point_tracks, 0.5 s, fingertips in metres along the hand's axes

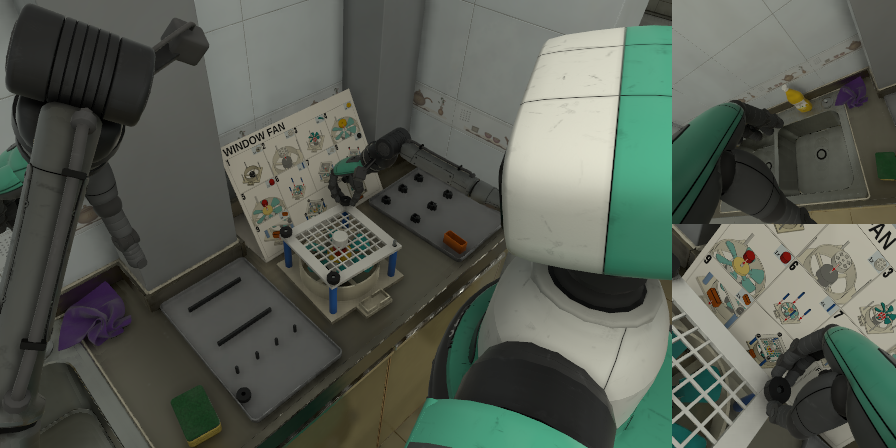R 25 -62 1247, -1 73 69, -82 -39 41, 21, tips 14 29 124, 24 65 125, 6 65 125, -10 40 61, -21 40 56. L -229 8 474, 0 73 69, 87 34 -35, 96, tips 15 12 123, 21 -106 124, 4 -106 125, -13 -107 122, -28 -104 102. Base. Camera 1719, 1 -73 -69
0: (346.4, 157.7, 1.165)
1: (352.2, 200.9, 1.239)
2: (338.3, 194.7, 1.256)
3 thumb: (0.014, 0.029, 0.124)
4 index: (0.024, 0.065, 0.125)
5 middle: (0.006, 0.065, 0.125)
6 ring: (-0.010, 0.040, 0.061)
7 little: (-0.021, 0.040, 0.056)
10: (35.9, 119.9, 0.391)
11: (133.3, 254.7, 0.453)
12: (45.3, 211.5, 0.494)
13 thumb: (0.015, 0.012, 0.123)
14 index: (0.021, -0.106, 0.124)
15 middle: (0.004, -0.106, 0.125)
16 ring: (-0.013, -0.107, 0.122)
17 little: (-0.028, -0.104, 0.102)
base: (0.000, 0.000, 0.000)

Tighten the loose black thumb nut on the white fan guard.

0: (346.4, 157.3, 1.166)
1: (344.2, 200.7, 1.240)
2: (345.4, 194.0, 1.258)
3 thumb: (0.017, 0.041, 0.121)
4 index: (0.023, 0.059, 0.124)
5 middle: (0.006, 0.059, 0.123)
6 ring: (-0.010, 0.041, 0.057)
7 little: (-0.021, 0.041, 0.053)
10: (35.0, 120.0, 0.391)
11: (132.6, 254.6, 0.453)
12: (44.6, 211.5, 0.494)
